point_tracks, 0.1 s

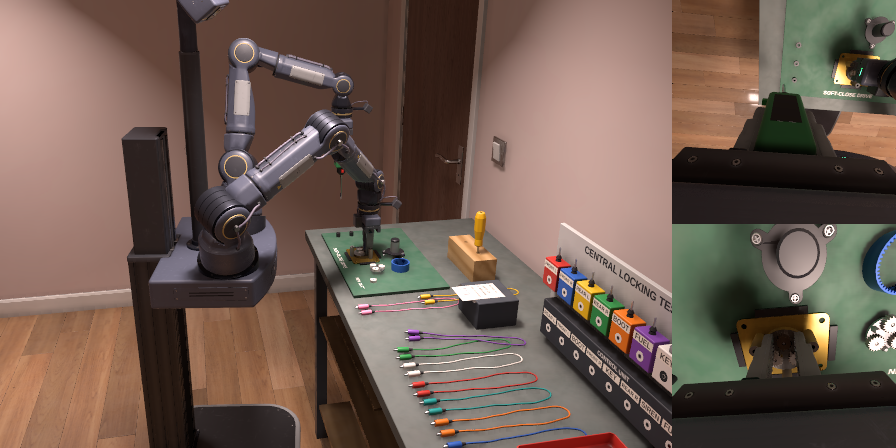R 99 75 1997, -1 93 37, 21 36 -91, 23. L 18 -227 2082, -1 93 36, 21 36 -91, 42. Base. Camera 830, 1 -93 -36
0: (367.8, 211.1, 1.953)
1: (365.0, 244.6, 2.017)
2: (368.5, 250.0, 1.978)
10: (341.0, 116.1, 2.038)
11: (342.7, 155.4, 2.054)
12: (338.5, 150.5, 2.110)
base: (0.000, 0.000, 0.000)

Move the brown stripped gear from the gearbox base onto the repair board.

0: (367.7, 211.1, 1.953)
1: (365.9, 246.1, 2.006)
2: (367.5, 248.6, 1.988)
10: (341.0, 115.8, 2.038)
11: (342.4, 154.7, 2.058)
12: (338.8, 150.6, 2.105)
